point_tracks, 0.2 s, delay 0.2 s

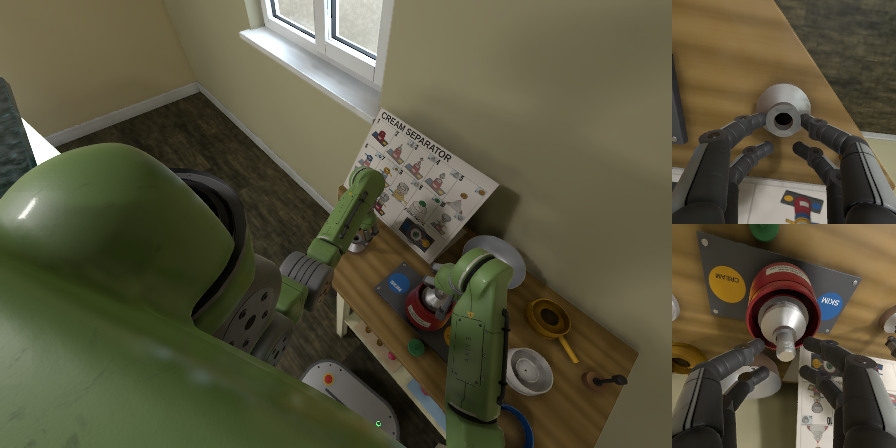R 282 158 685, 16 28 95, -82 -49 29, 42, tips 18 -29 146, 18 29 147, -18 26 146, -18 -26 146. L 80 34 908, 0 56 83, -72 -57 39, 33, tips 18 23 148, 18 -26 148, -18 -20 146, -18 19 147. Base. Camera 1586, 0 -56 -83
0: (458.5, 281.4, 0.572)
1: (457.2, 292.0, 0.676)
2: (434.3, 278.4, 0.694)
3: (0.018, -0.029, 0.146)
4: (0.018, 0.029, 0.147)
5: (-0.018, 0.026, 0.146)
6: (-0.018, -0.026, 0.146)
10: (361.6, 212.0, 0.809)
11: (352.8, 228.6, 0.918)
12: (364.7, 237.8, 0.898)
13: (0.018, 0.023, 0.148)
14: (0.018, -0.026, 0.148)
15: (-0.018, -0.020, 0.146)
16: (-0.018, 0.019, 0.147)
base: (0.000, 0.000, 0.000)

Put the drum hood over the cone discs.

0: (458.9, 281.0, 0.570)
1: (457.5, 291.7, 0.675)
2: (434.7, 278.1, 0.693)
3: (0.018, -0.030, 0.147)
4: (0.018, 0.030, 0.146)
5: (-0.018, 0.029, 0.146)
6: (-0.018, -0.028, 0.146)
10: (361.3, 212.3, 0.810)
11: (354.4, 230.3, 0.916)
12: (362.6, 236.6, 0.902)
13: (0.018, 0.005, 0.140)
14: (0.018, 0.002, 0.136)
15: (-0.018, -0.001, 0.137)
16: (-0.018, -0.001, 0.137)
